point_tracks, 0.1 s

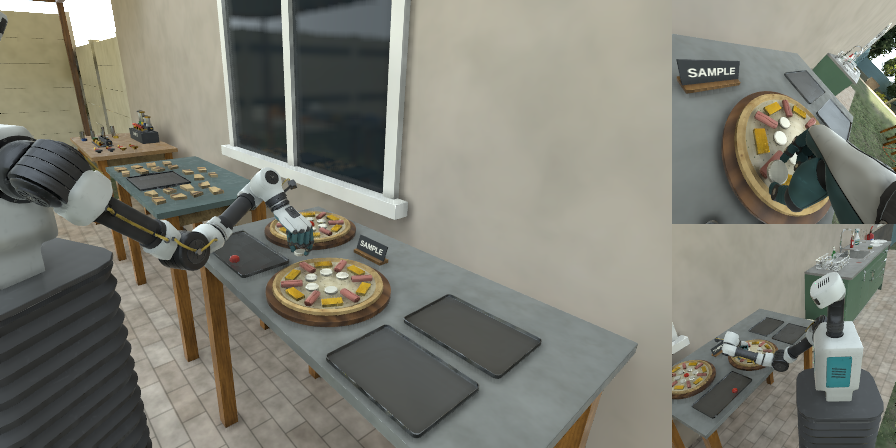R -106 77 1195, -1 93 36, 86 19 -48, 18, tips 15 23 125, 16 68 125, 6 44 68, -10 41 60, -21 40 55. Base. Camera 585, 0 -93 -36
0: (298.1, 210.9, 1.152)
1: (294.0, 247.5, 1.204)
2: (304.5, 250.4, 1.186)
3: (0.015, 0.023, 0.125)
4: (0.016, 0.068, 0.125)
5: (0.006, 0.044, 0.068)
6: (-0.010, 0.041, 0.060)
7: (-0.021, 0.040, 0.055)
base: (0.000, 0.000, 0.000)

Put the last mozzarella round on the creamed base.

0: (312.5, 215.0, 1.118)
1: (310.1, 252.9, 1.168)
2: (316.4, 255.1, 1.155)
3: (0.016, 0.028, 0.124)
4: (0.016, 0.064, 0.124)
6: (-0.010, 0.041, 0.061)
